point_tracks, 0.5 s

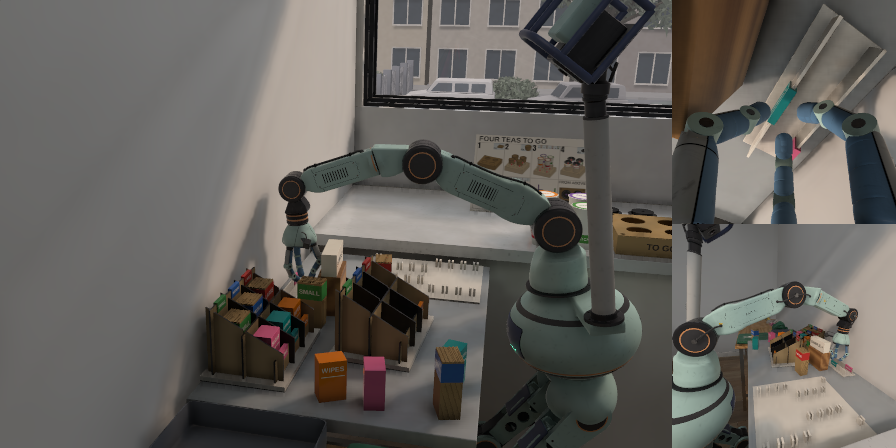R -92 140 1903, 8 96 27, -97 1 24, 29, tips 0 -23 147, 19 11 146, -19 11 147. Base. Camera 750, 1 -96 -29
0: (297.8, 232.3, 1.871)
1: (310.4, 273.7, 1.897)
2: (293.5, 273.6, 1.909)
3: (0.000, -0.023, 0.147)
4: (0.019, 0.011, 0.146)
5: (-0.019, 0.011, 0.147)
base: (0.000, 0.000, 0.000)

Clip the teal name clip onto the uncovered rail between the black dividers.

0: (299.9, 240.9, 1.876)
1: (310.5, 282.4, 1.904)
2: (293.7, 281.5, 1.915)
5: (-0.019, 0.011, 0.146)
